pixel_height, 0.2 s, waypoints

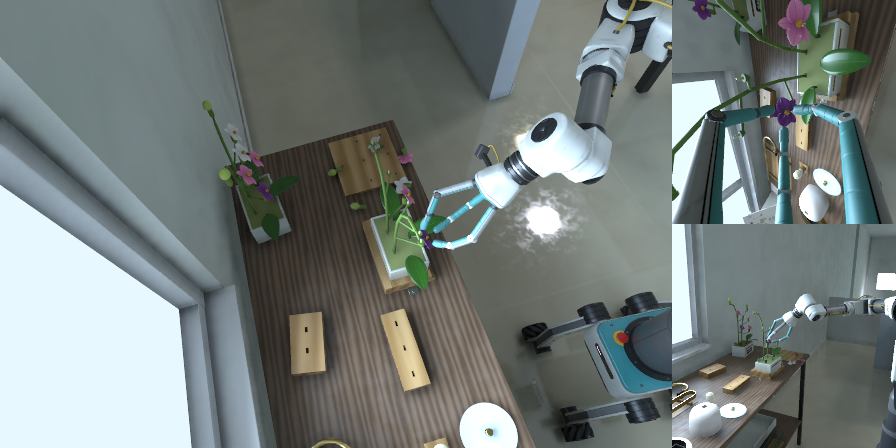R 118 836 413, -66 73 -19, 74 58 -36, 34, tips 0 -23 199, 20 12 200, -20 12 199. Base. Camera 1079, -9 88 47, 99 10 0

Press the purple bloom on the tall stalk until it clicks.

R431230252530469497479t500507498i493495497m507496498 B500500500
